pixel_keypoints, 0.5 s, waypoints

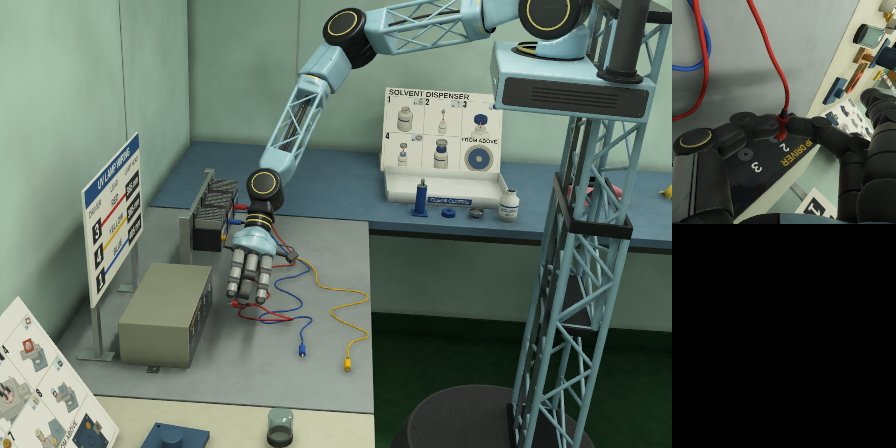R -204 173 1603, -15 90 -41, 24 -37 -90, 5, tips 0 -17 157, 30 94 176, 0 11 159, -30 94 177. Camera 898, 6 -91 -41

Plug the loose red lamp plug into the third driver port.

R406553514391628508390623512t500516489i500501500m500473481r500500500
